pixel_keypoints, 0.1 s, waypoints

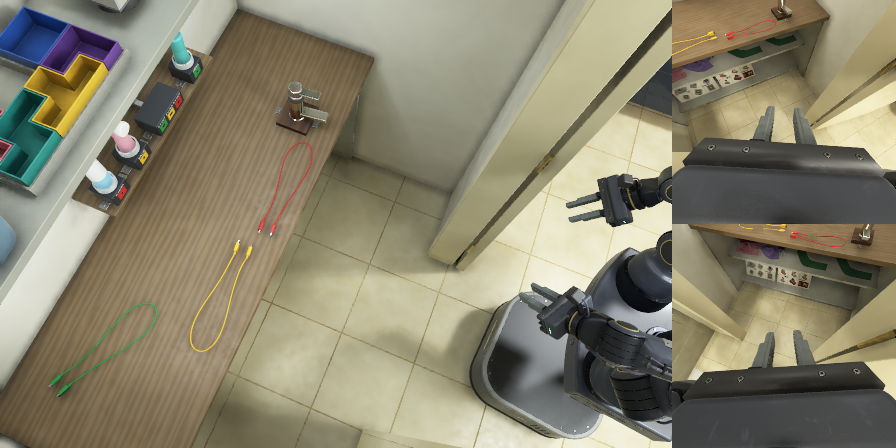R 585 -30 1290, -73 26 63, -2 -94 35, 27. L 440 156 1184, -45 -32 83, 81 -54 23, 27. Base. Camera 1526, 3 -35 -94

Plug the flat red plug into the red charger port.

R787460500736494500733468500 L736639501699593500685610500 B525507500
